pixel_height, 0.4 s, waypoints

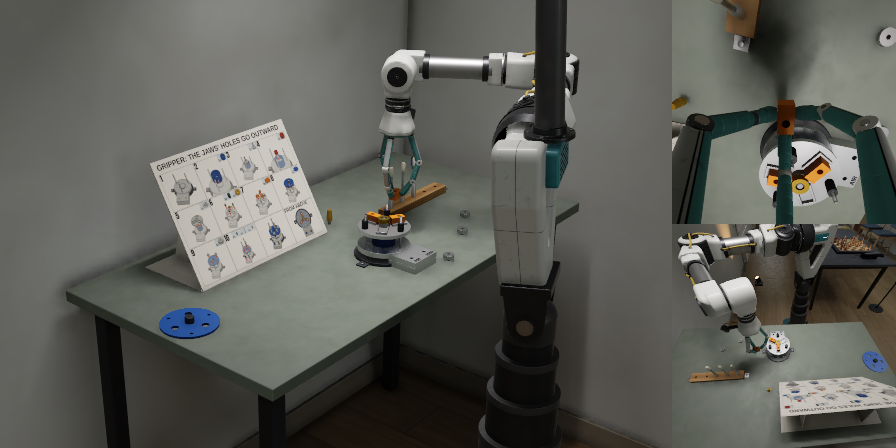R 148 923 2332, 0 100 1, 55 1 -83, 21, tips 0 -13 201, 13 10 202, -17 11 200. Base. Camera 1043, 0 40 92, 100 -1 0

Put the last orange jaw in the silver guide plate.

R385196146500473499486t500506498i496495499m504497499 B500500500
